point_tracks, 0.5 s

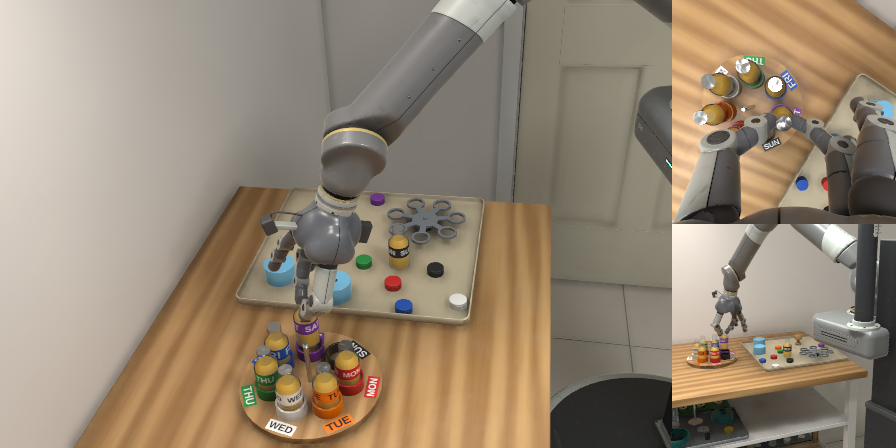R -48 117 1137, -27 81 52, -24 -57 78, 16, tips 0 -22 175, 30 95 177, 0 18 177, -30 99 175. Camera 864, -8 -82 -57
0: (324.0, 236.4, 1.075)
1: (306.3, 306.7, 1.123)
2: (301.6, 291.4, 1.151)
3: (0.000, -0.022, 0.175)
4: (0.030, 0.095, 0.177)
5: (0.000, 0.018, 0.177)
6: (-0.030, 0.099, 0.175)

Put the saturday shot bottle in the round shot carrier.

0: (326.2, 249.0, 1.088)
1: (307.7, 314.8, 1.142)
2: (305.0, 305.7, 1.159)
3: (0.000, -0.008, 0.170)
4: (0.030, 0.095, 0.176)
5: (0.000, -0.002, 0.169)
